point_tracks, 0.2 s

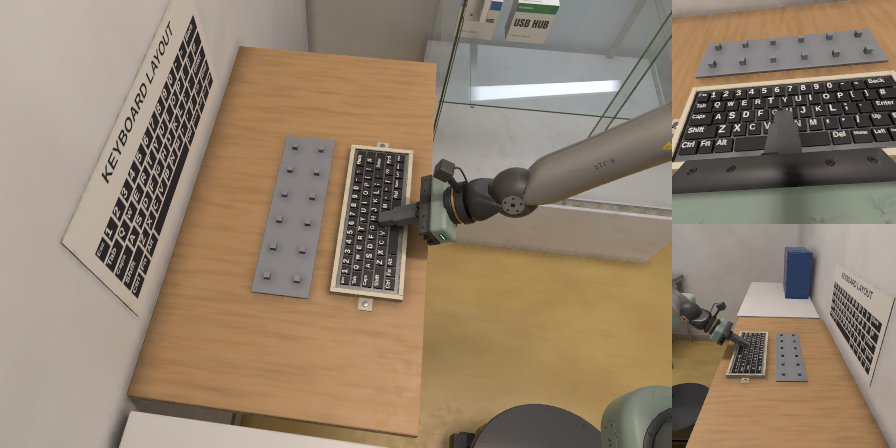R 90 -9 891, -83 17 54, 13 -87 48, 0. Base. Camera 1652, -1 -49 -87
0: (450.4, 204.7, 0.827)
1: (385.5, 222.7, 0.886)
2: (386.4, 213.0, 0.896)
base: (0.000, 0.000, 0.000)

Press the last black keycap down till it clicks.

0: (449.7, 209.3, 0.840)
1: (386.3, 227.3, 0.901)
2: (387.2, 217.7, 0.910)
